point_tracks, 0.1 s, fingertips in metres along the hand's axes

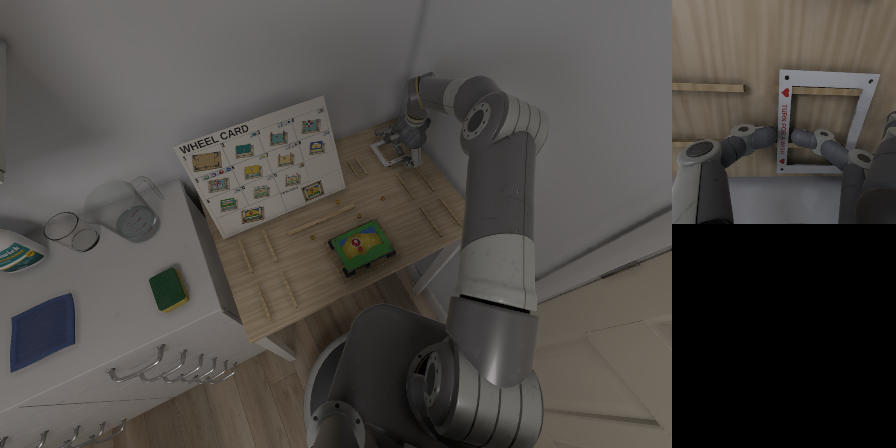R 233 -234 1082, -1 44 90, -44 -81 39, 17, tips 0 -21 158, 30 125 157, 0 19 160, -30 124 157. Base. Head 20 62. Camera 860, 0 -47 -88
0: (409.3, 132.1, 0.974)
1: (404.2, 160.0, 1.074)
2: (398.7, 152.3, 1.089)
3 thumb: (0.000, -0.021, 0.158)
4 index: (0.030, 0.125, 0.157)
5 middle: (0.000, 0.019, 0.160)
6 ring: (-0.030, 0.124, 0.157)
base: (0.000, 0.000, 0.000)
head: (0.354, 1.085)

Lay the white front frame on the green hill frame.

0: (409.3, 132.1, 0.974)
1: (403.8, 159.5, 1.075)
2: (399.0, 152.8, 1.088)
3 thumb: (0.000, -0.016, 0.158)
5 middle: (0.000, 0.015, 0.160)
6 ring: (-0.030, 0.124, 0.158)
